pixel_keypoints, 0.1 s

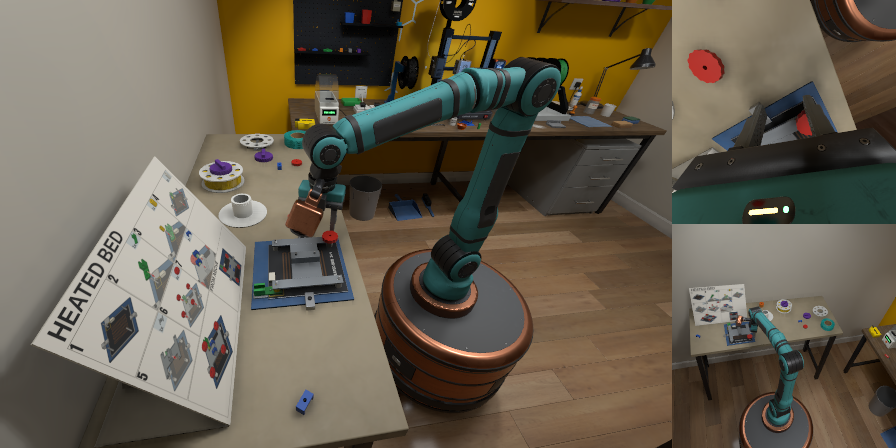R -41 3 840, -6 79 60, 98 15 -9, 52. Camera 563, 6 -79 -61

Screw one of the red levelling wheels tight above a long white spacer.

R495449483480504485506510485
